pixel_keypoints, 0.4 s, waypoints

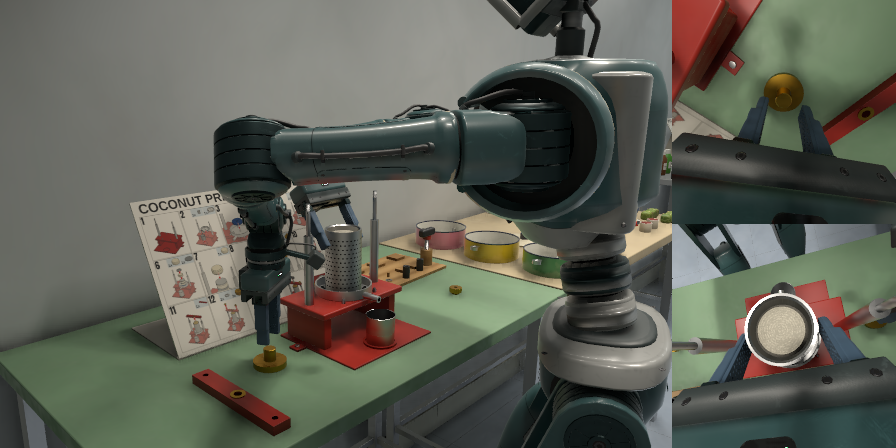R 9 27 1146, 42 89 -21, -71 17 -69, 80. L -116 186 1022, 0 97 24, -27 23 -94, 38. Base. Camera 485, 0 -97 -24

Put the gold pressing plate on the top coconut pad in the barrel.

R475403494518478494482490494 L430560500 B500500500
